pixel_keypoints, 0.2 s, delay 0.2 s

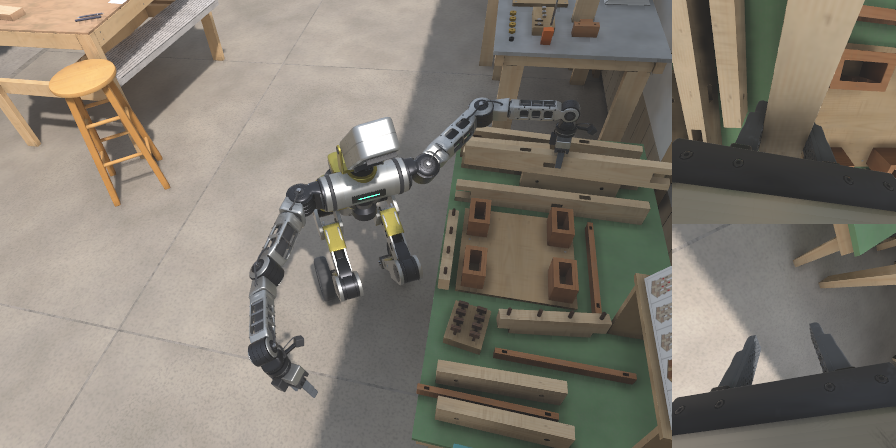R -89 464 1340, 47 66 58, 75 3 -66, 59. L 823 -231 1759, 14 73 67, -40 66 -63, 38. Base. Camera 1459, -10 -66 -74

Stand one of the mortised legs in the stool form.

R445713500458739500478750500 L730351455726403449730394445 B500500500
